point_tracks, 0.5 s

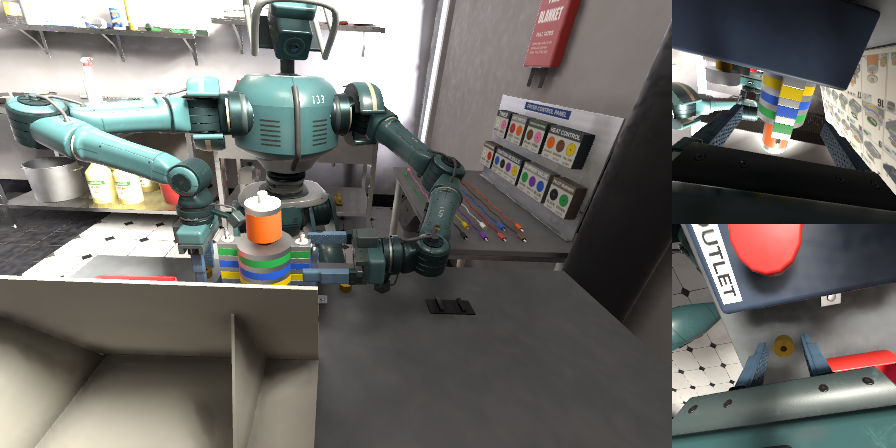R -281 98 693, -5 89 45, 6 45 -89, 46. L -42 55 567, -100 0 -1, 1 45 -89, 110. Base. Camera 1253, 5 -89 -45
0: (196.6, 218.6, 0.639)
1: (208.9, 260.1, 0.723)
2: (199.6, 277.8, 0.664)
10: (379.2, 254.0, 0.569)
11: (308.9, 276.0, 0.510)
12: (313.1, 235.9, 0.625)
base: (0.000, 0.000, 0.000)

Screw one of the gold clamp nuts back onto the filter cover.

0: (196.6, 218.6, 0.639)
1: (205.9, 265.9, 0.702)
2: (203.0, 271.3, 0.685)
10: (379.1, 254.0, 0.569)
11: (309.9, 265.1, 0.537)
12: (312.2, 243.8, 0.598)
